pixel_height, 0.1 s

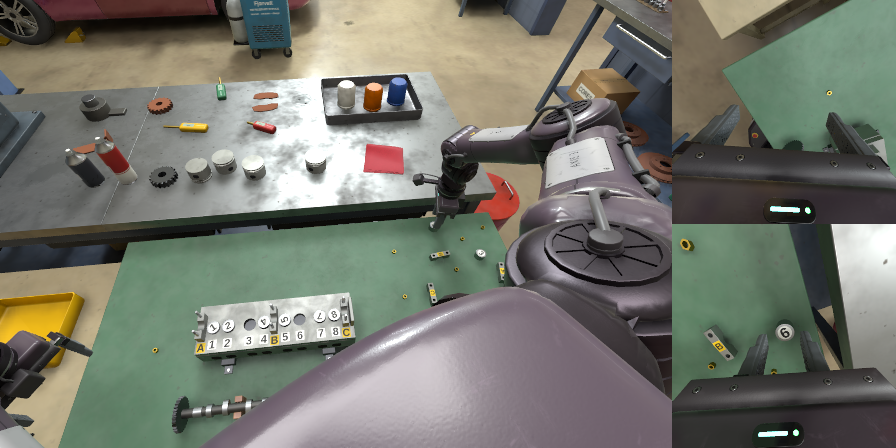R 302 733 552, 0 100 0, 15 0 99, 40. L -498 608 89, 0 100 0, 41 0 91, 110. Base. Head -36 54. Camera 791, 0 81 59, 100 0 0

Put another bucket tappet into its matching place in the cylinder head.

R436218054 L054383182500500500500 B500500500
